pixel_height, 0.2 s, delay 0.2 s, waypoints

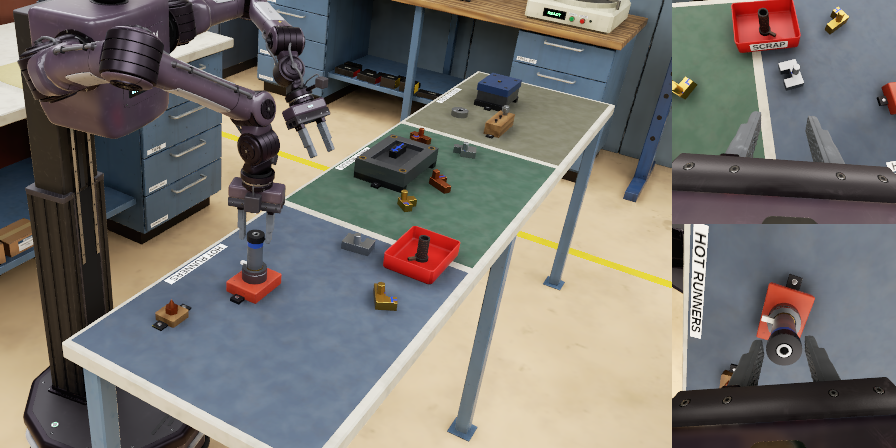R -103 826 1367, 0 100 0, 99 0 -15, 46. L 26 762 1691, 45 79 -42, -69 1 -72, 50. Base. Camera 964, 4 50 87, 100 -8 0

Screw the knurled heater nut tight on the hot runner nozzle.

R255234138500502500455 L320149202499501500500 B500501500
